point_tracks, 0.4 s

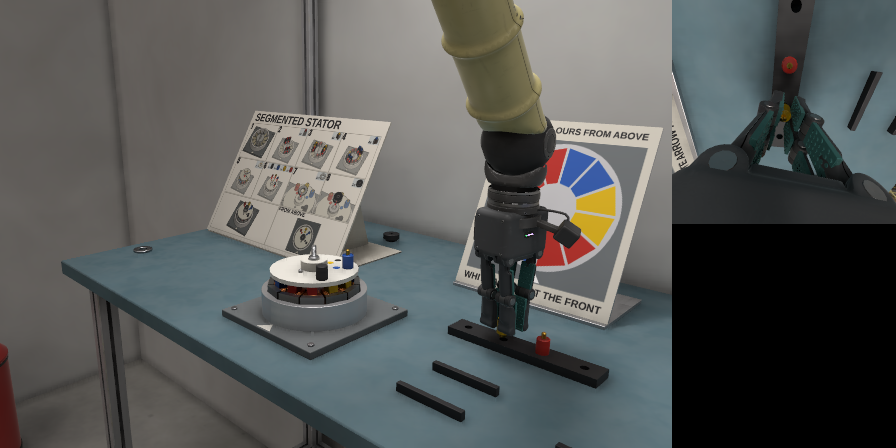R 224 121 792, 0 97 26, -82 15 -55, 12. Base. Camera 368, 0 -97 -26
0: (510.1, 226.8, 0.761)
1: (511.4, 311.0, 0.801)
2: (495.3, 316.7, 0.784)
base: (0.000, 0.000, 0.000)

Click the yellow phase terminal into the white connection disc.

0: (462.7, 179.2, 0.781)
1: (463.3, 264.6, 0.818)
2: (452.8, 267.4, 0.807)
